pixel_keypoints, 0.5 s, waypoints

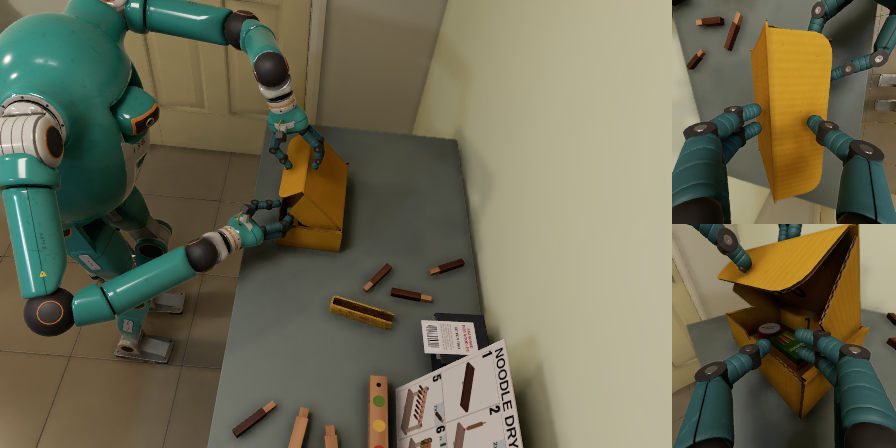R -129 -33 1318, 67 -42 61, 72 57 -40, 27, tips 0 -23 145, 12 20 146, -12 23 147. L -79 -144 1288, 23 74 63, -96 5 29, 51, tips 0 35 146, 12 -33 147, -12 -33 146. Base. Camera 1956, 10 -62 -77

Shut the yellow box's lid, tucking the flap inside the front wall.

R407514505438473506453492506t500500500i500507501m500498499 L469358513460421513492422518t500503500i500500500m500500500 B500500500
